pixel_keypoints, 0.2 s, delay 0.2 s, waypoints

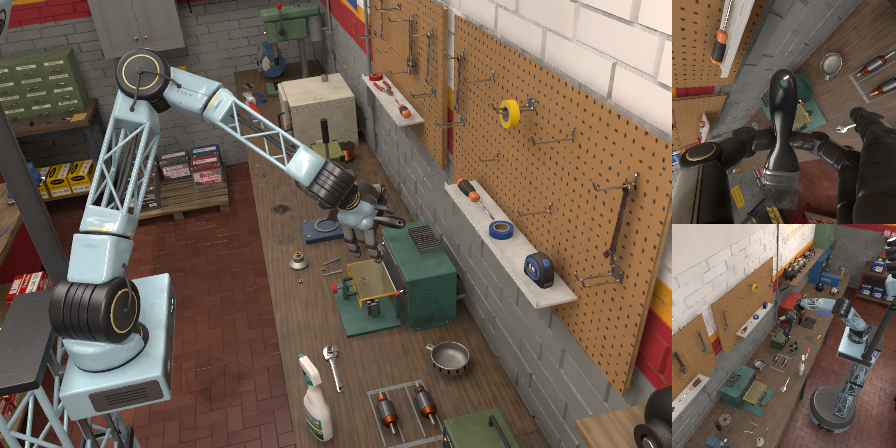R 107 -9 1518, 43 28 86, -31 94 -15, 14, tips 0 -22 158, 30 94 176, 0 16 159, -30 95 176. Camera 1476, -10 -84 -54

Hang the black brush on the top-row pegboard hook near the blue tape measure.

R537424430552451435554461433t500519489i500501500m500472482
